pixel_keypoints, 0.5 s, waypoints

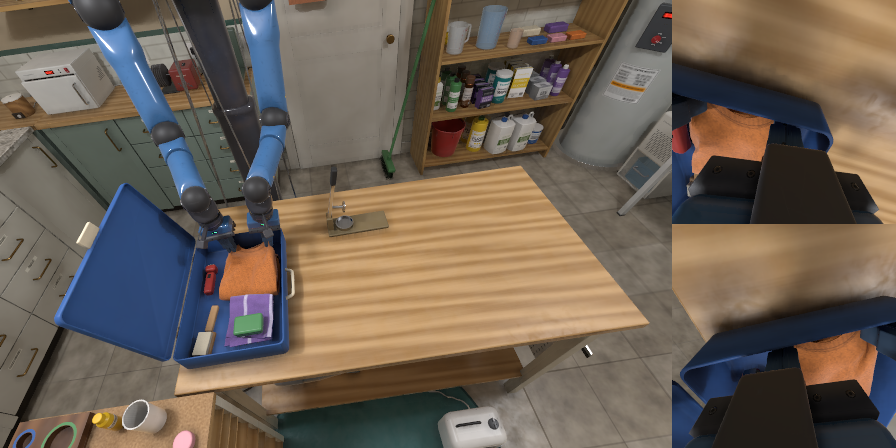R -347 78 1023, 20 65 73, 97 -22 -6, 3. L -224 58 1025, -1 69 72, 98 -13 13, 4. Base. Camera 837, -8 -65 -75

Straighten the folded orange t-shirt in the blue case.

R379499508391536508401532507 L427487507435525506430525507 B500500500
